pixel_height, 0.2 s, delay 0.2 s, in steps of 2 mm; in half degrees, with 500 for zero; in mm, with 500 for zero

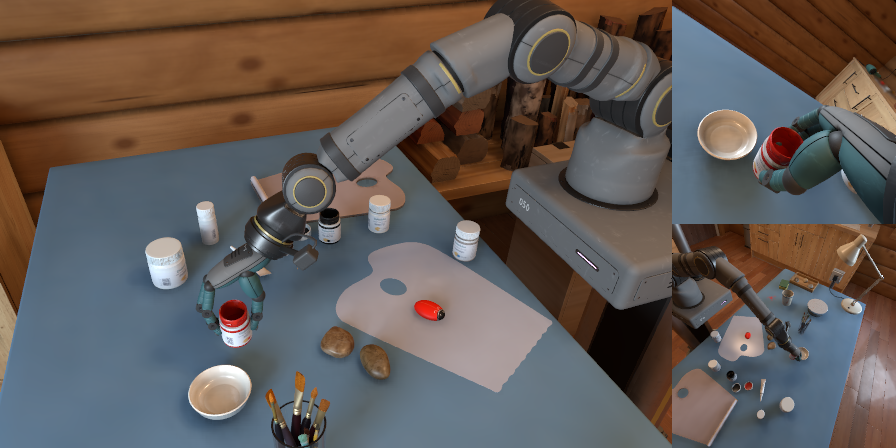R -137 520 511, 1 98 -20, -99 -2 -12, 31, tips 14 15 104, 18 59 105, 4 58 105. Camera 1346, 0 57 82, 100 0 0

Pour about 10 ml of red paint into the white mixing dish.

R213343409527476510485t500518496i499488497m500494498
